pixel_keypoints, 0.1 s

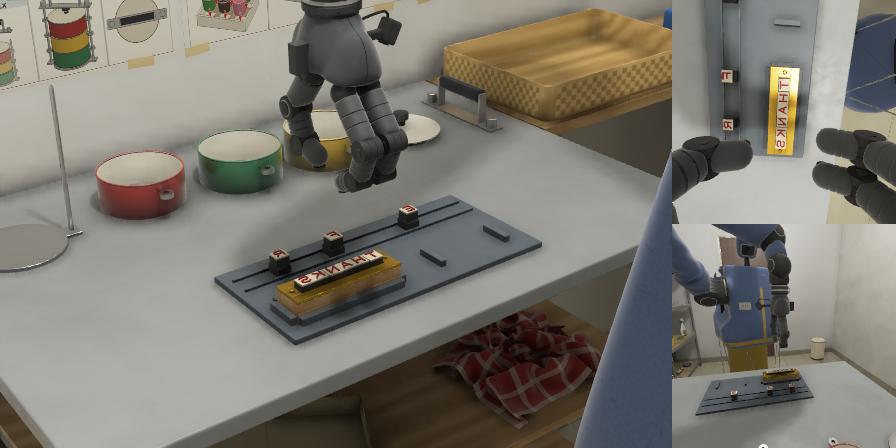R 1 -52 1180, 3 89 45, 58 35 -74, 48, tips 0 -36 158, 15 34 160, -15 35 160. Camera 1465, -2 -89 -45

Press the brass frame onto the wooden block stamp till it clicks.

done
